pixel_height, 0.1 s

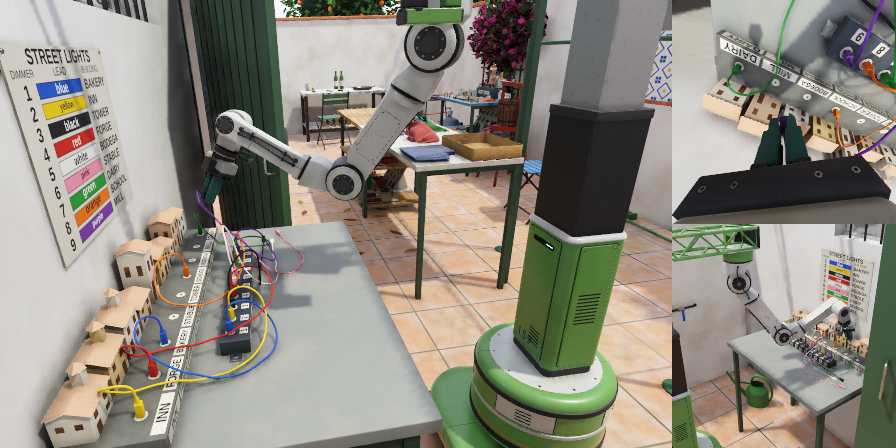R -377 370 1127, -45 89 -11, 65 24 -72, 11. Base. Camera 562, -1 38 92, 100 3 0

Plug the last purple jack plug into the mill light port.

R201206158482521503489 B500500500
